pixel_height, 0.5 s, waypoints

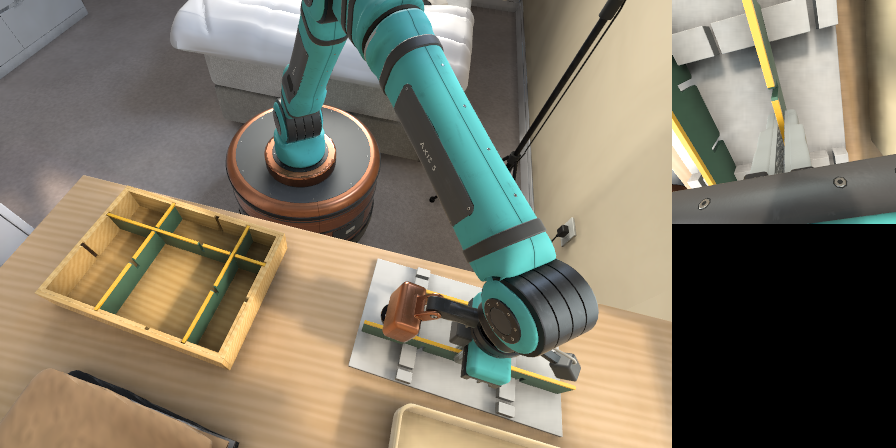R 220 568 128, 0 100 0, -30 0 -95, 4. Camera 616, 3 84 55, 100 -3 0

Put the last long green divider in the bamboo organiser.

R460336124500500500496
